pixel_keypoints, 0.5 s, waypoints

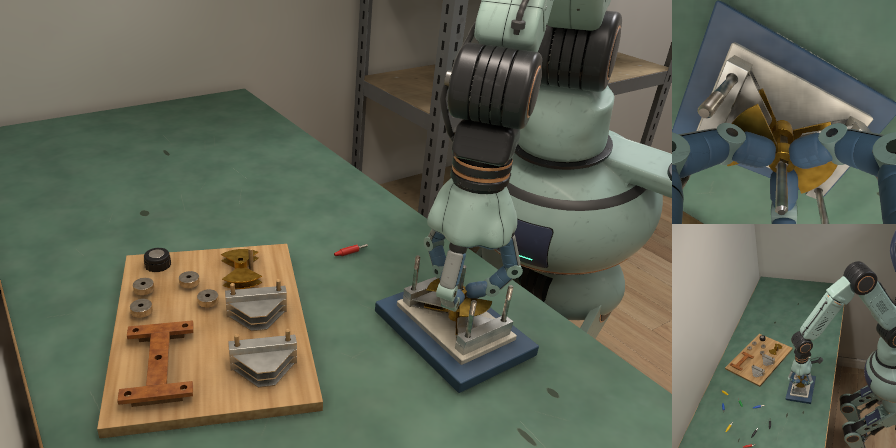R 144 84 721, -3 86 51, 50 45 -74, 12, tips 0 -15 131, 11 6 131, -12 7 132. Base. Camera 497, 3 -86 -52

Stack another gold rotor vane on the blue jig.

R635488507615612503626625515t500509494i489492491m513493490 B500500500
